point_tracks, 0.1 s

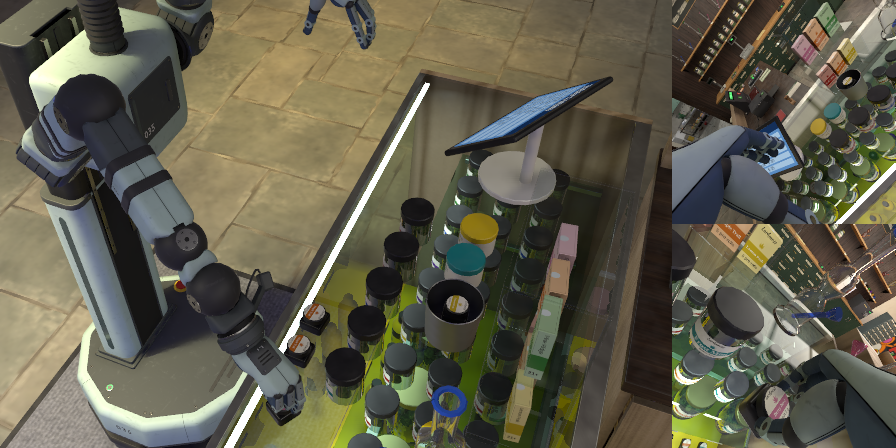R -75 249 1041, 4 71 70, 73 46 -51, 20, tips 12 16 104, 12 62 105, 5 37 58, -8 34 52. L 1 -300 1161, 0 69 72, -93 -27 26, 81, tips 13 10 103, 18 -89 104, 3 -89 105, -11 -90 102. Camera 975, 0 -69 -72
0: (274.2, 347.4, 0.957)
1: (273.0, 389.4, 1.051)
2: (292.5, 405.7, 1.031)
3: (0.012, 0.016, 0.104)
4: (0.012, 0.062, 0.105)
5: (0.005, 0.037, 0.058)
6: (-0.008, 0.034, 0.052)
10: (335.2, -37.3, 1.074)
11: (306.4, 27.9, 1.174)
12: (365.0, 40.8, 1.148)
13: (0.013, 0.010, 0.103)
14: (0.018, -0.089, 0.104)
15: (0.003, -0.089, 0.105)
16: (-0.011, -0.090, 0.102)

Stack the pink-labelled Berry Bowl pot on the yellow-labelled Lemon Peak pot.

0: (276.4, 326.1, 0.929)
1: (278.6, 374.3, 1.019)
2: (291.3, 384.6, 1.006)
3: (0.013, 0.028, 0.102)
4: (0.014, 0.051, 0.103)
5: (0.005, 0.037, 0.055)
6: (-0.008, 0.034, 0.051)
10: (334.9, -37.7, 1.075)
11: (306.2, 27.6, 1.174)
12: (364.7, 40.4, 1.148)
